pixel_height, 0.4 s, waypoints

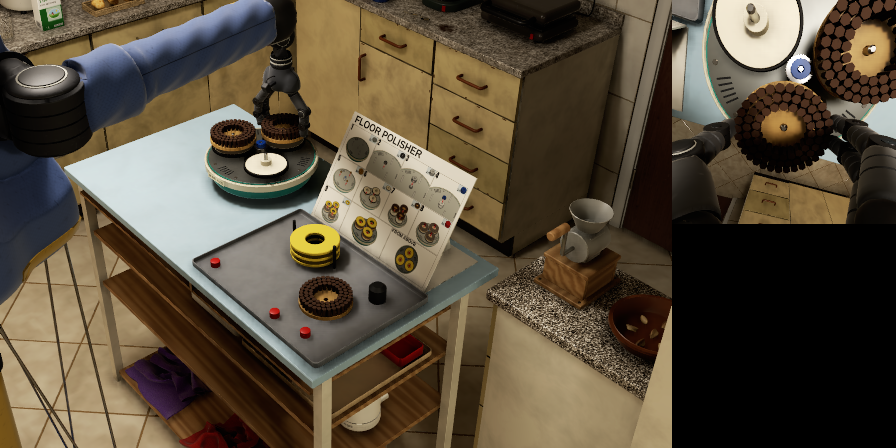R -137 1249 2229, 0 100 -1, -82 1 57, 117, tips 0 -71 177, 15 68 178, -15 69 178. Base. Camera 1393, 0 58 81, 100 -1 0

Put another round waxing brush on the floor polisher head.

R282124139500500500485t500513501i500491501m500490501
